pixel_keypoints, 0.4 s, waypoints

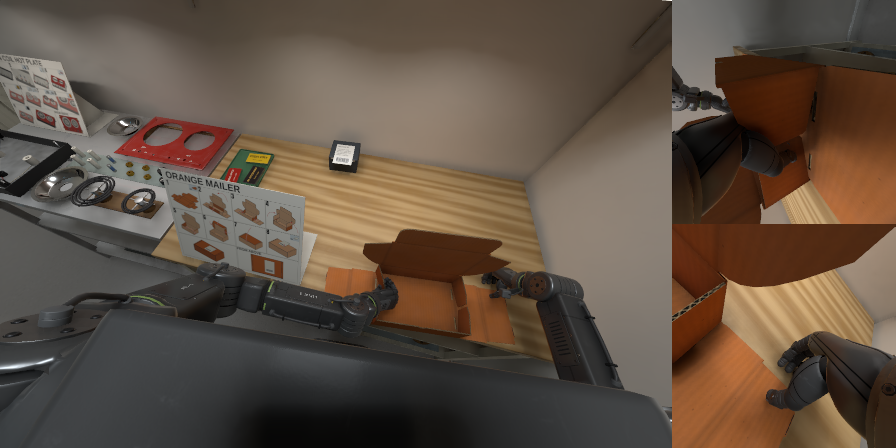R 470 197 687, -2 70 72, 8 -71 70, 33, tips 12 16 104, 18 62 105, 3 62 105, -10 62 102, -23 64 92. L 141 192 680, 10 -33 94, -95 -30 -1, 0, tips 16 -34 103, 17 -44 106, 3 -39 103, -10 -35 100, -23 -40 92. Base. Head 8 58. Camera 1566, 0 -53 -85

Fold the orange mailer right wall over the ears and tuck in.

R675577485656623482648594492t500500500i500500500m500501501r500500500l500500500 L550634502540590501549595501t504462472i497527484m501507495r501502498l500500500 B500500500
